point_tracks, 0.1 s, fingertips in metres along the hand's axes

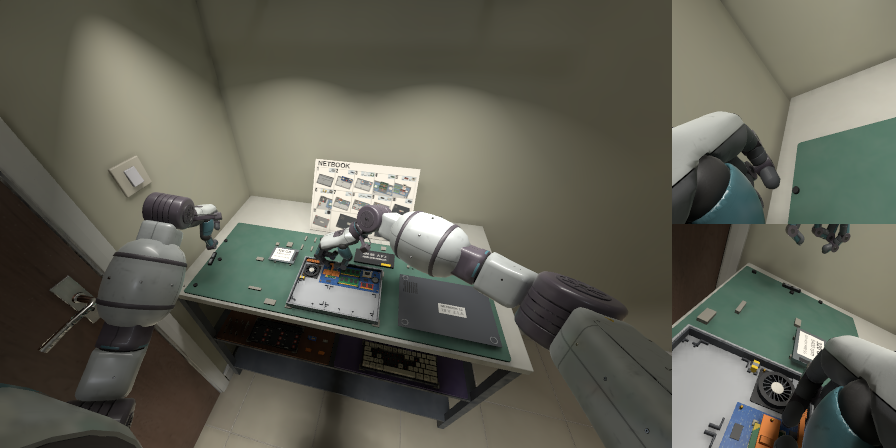R -13 148 858, -5 81 58, -94 -23 24, 1, tips 25 42 133, 27 74 135, 9 54 92. L -408 42 828, -2 71 71, 22 69 -69, 32, tips 24 -22 137, 24 -94 138, 9 -55 93. Base. Head 13 41. Camera 721, 0 -76 -65
0: (333.0, 238.6, 0.788)
1: (334.2, 265.9, 0.855)
2: (328.5, 264.3, 0.860)
3 thumb: (0.025, 0.042, 0.133)
4 index: (0.027, 0.074, 0.135)
5 middle: (0.009, 0.054, 0.092)
10: (201.8, 209.0, 0.743)
11: (213.9, 241.1, 0.810)
12: (215.8, 229.9, 0.846)
13 thumb: (0.024, -0.022, 0.137)
14 index: (0.024, -0.094, 0.138)
15 middle: (0.009, -0.055, 0.093)
base: (0.000, 0.000, 0.000)
head: (0.224, 0.714)

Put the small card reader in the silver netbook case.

0: (334.6, 235.9, 0.795)
1: (336.4, 263.9, 0.860)
2: (328.5, 261.2, 0.868)
3 thumb: (0.025, 0.035, 0.133)
4 index: (0.026, 0.081, 0.135)
5 middle: (0.009, 0.054, 0.093)
14 index: (0.023, -0.094, 0.138)
15 middle: (0.009, -0.054, 0.092)
head: (0.223, 0.714)
